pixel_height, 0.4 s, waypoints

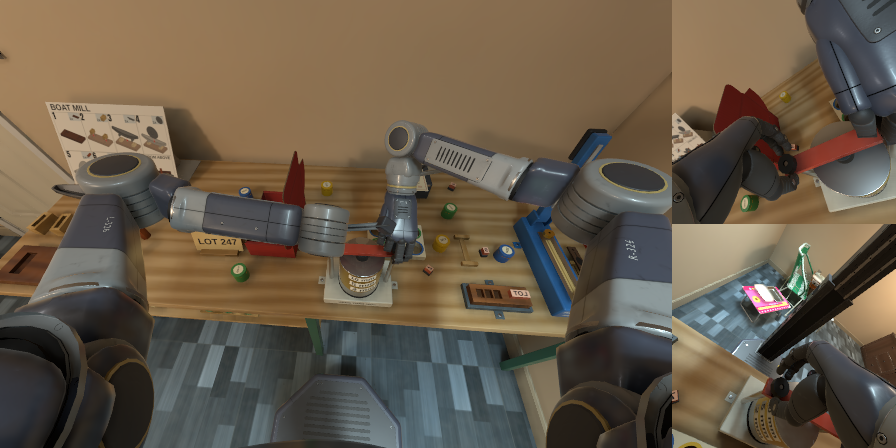R 143 499 309, 0 100 0, -8 0 -100, 34, tips 15 23 124, 24 71 125, 6 71 125, -10 40 66, -21 39 59. L -12 499 323, 0 100 0, 9 0 -100, 33, tips 15 -23 125, 24 -71 126, 7 -71 126, -10 -41 66, -21 -39 59. Base. Camera 709, 0 80 60, 100 0 0

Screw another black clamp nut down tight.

R397247210500501500501t500500500i500500500m500500500r500500500l499500500 L330242210500500501499t500500500i500500500m500500500r500500500l500500500 B500500500
